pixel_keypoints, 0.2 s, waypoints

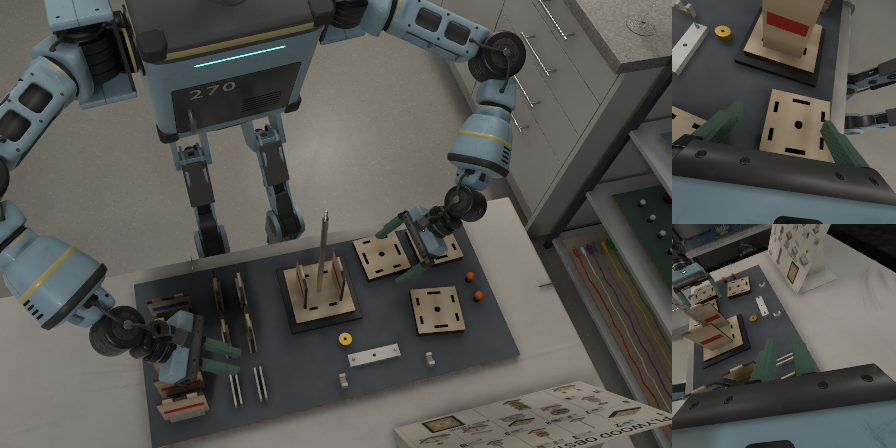R -182 241 1071, 79 34 52, 1 83 -56, 22. L 125 73 1369, -71 55 44, -34 -81 48, 110. Base. Camera 1250, 7 -53 -84

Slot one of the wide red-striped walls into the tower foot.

R309692499370692511371725512 L595503500542510501566585499 B500500500
